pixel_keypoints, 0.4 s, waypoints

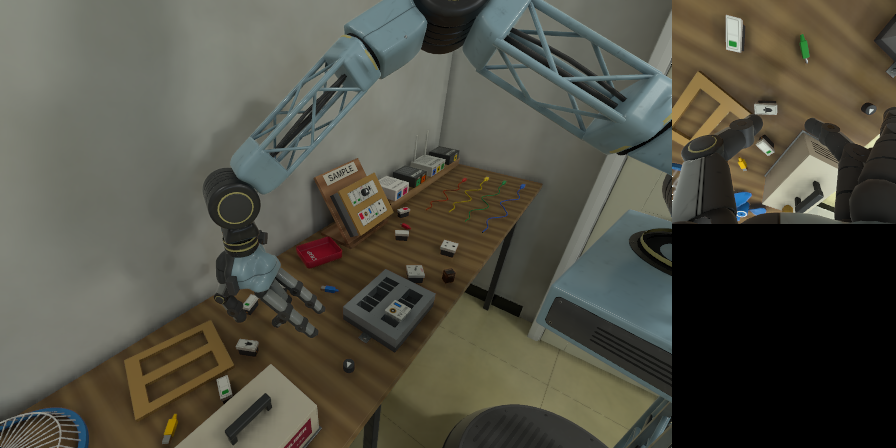R -163 193 677, 3 85 52, 98 7 -18, 57, tips 0 -41 176, 30 125 157, 0 39 178, -30 125 157. Camera 1431, -2 -85 -53

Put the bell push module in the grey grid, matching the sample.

R397594522389653521425661521t500500500i500500500m500500500r500500500
